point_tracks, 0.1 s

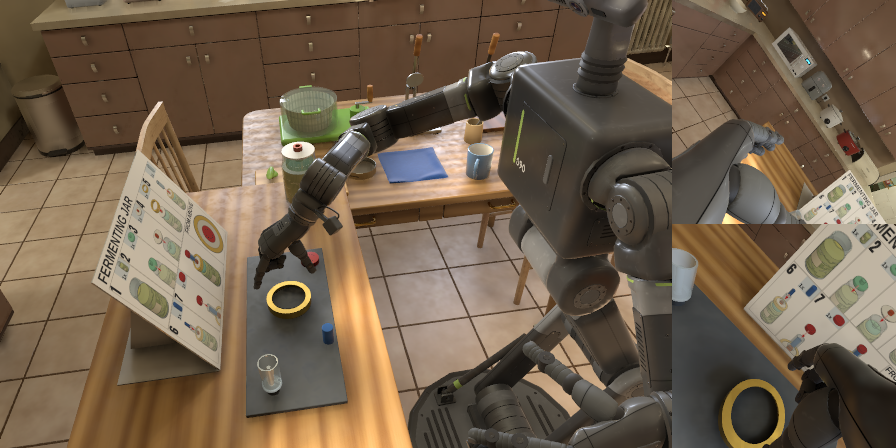R -106 108 1059, 5 78 62, -94 25 -24, 72, tips 15 -12 123, 15 106 123, 7 44 74, -10 40 66, -22 39 60. L 179 177 536, -74 -31 59, 62 -64 45, 96, tips 15 12 123, 21 -106 124, 4 -106 125, -13 -107 122, -28 -104 102. Base. Camera 1718, -5 -78 -62
0: (276.0, 230.3, 0.984)
1: (304.6, 269.3, 1.070)
2: (261.6, 281.8, 1.048)
3: (0.015, -0.012, 0.123)
4: (0.015, 0.106, 0.123)
5: (0.007, 0.044, 0.074)
6: (-0.010, 0.040, 0.066)
7: (-0.022, 0.039, 0.060)
10: (633.0, 460.3, 0.465)
11: (532.6, 351.3, 0.562)
12: (479.7, 439.7, 0.510)
13: (0.015, 0.012, 0.123)
14: (0.021, -0.106, 0.124)
15: (0.004, -0.106, 0.125)
16: (-0.013, -0.107, 0.122)
17: (-0.028, -0.104, 0.102)
base: (0.000, 0.000, 0.000)

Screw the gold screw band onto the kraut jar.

0: (278.2, 242.6, 1.001)
1: (306.0, 280.3, 1.086)
2: (263.8, 292.6, 1.064)
5: (0.007, 0.044, 0.075)
7: (-0.021, 0.039, 0.060)
10: (633.0, 460.1, 0.464)
11: (532.6, 351.1, 0.562)
12: (479.7, 439.4, 0.510)
